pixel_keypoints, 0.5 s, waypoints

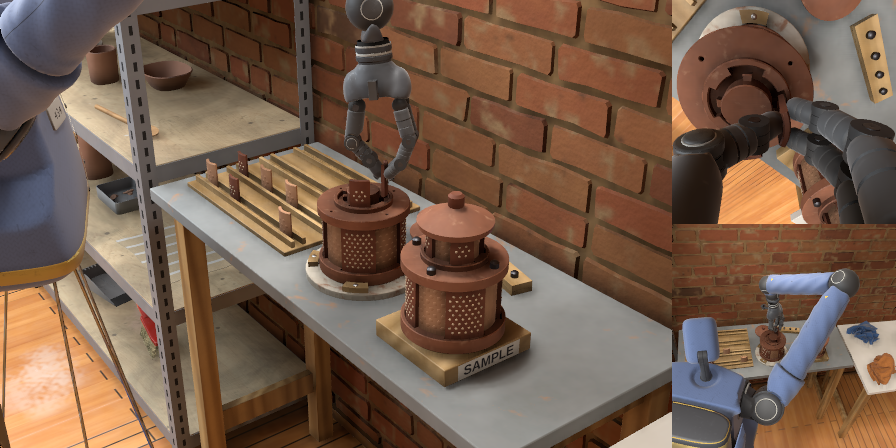R 82 -98 1580, 11 95 31, 98 -4 -21, 0, tips 0 -11 176, 15 11 178, -15 10 178. Base. Camera 826, -3 -89 -45

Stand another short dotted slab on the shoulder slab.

R541313502541417504553416504t500511495i500491497m500492497 B500500500
